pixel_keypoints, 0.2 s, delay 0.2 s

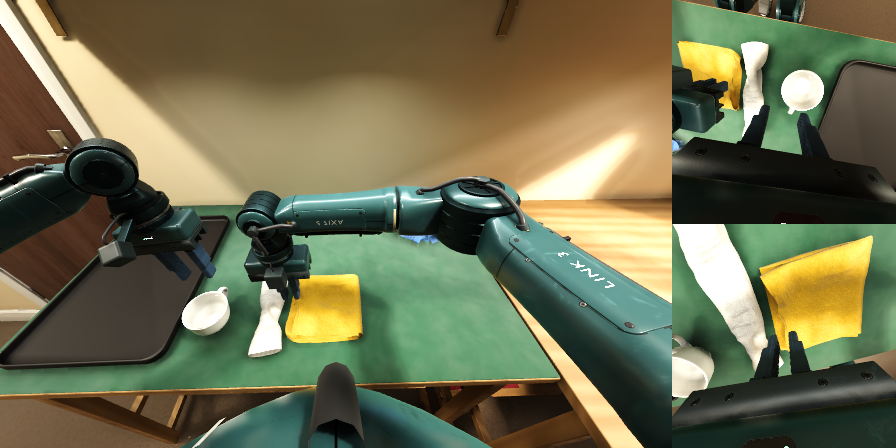R -97 146 492, 9 77 63, 100 -7 -6, 15. L -256 86 422, 16 76 63, -99 11 11, 40. Base. Head 0 40. Camera 1310, 0 -77 -64

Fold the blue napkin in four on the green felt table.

R441541499446600498462599499 L317494500 B500499500
